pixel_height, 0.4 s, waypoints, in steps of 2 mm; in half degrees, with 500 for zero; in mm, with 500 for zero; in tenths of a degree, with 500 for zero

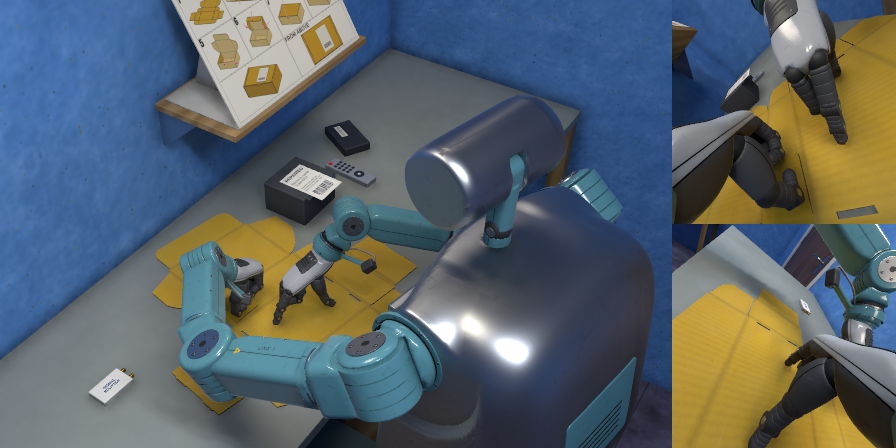R -75 1276 1214, -4 100 -1, -91 -4 -40, 74, tips 14 -18 119, 15 99 125, 6 43 74. L -179 1284 1249, 1 100 3, -45 3 -89, 1, tips 16 -22 105, 20 -33 76, 6 -44 74. Base. Camera 2138, 0 65 76, 100 1 0

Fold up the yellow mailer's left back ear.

R303314426502501495485t500502501i501490502m500500500 L249285454504515496501t500500501i500500501m500500499 B500500500
